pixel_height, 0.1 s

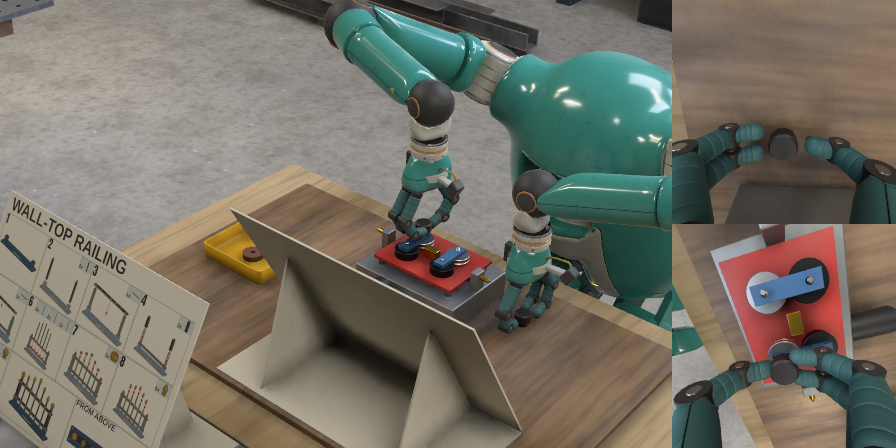R 160 977 1578, 1 100 1, -80 1 -60, 16, tips 0 -19 129, 12 13 130, -12 16 130. L 313 1064 1448, 1 100 -1, -65 -1 -76, 38, tips 0 28 129, 12 -27 131, -12 -27 131. Base. Camera 1082, 1 52 85, 100 -1 0

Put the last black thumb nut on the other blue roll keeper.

R422229106500558500485t500518488i500485491m500483492 L521321018500500500501t500500500i500500500m500500500 B500500500
